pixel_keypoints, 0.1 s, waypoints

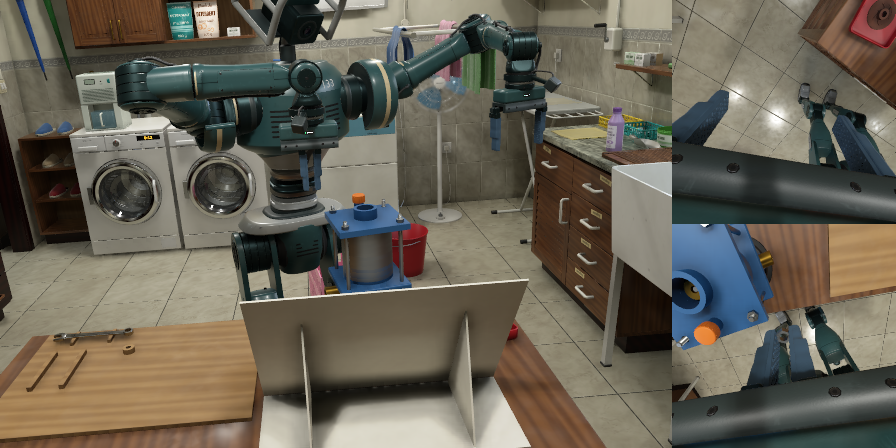R -48 -81 1196, 5 94 33, -99 9 -8, 12. L 414 -188 1371, 6 94 33, -91 19 -37, 110. Base. Camera 1463, -6 -94 -33

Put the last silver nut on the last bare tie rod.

R497348505506436505496437504 L681296500656382500701370500 B500500500
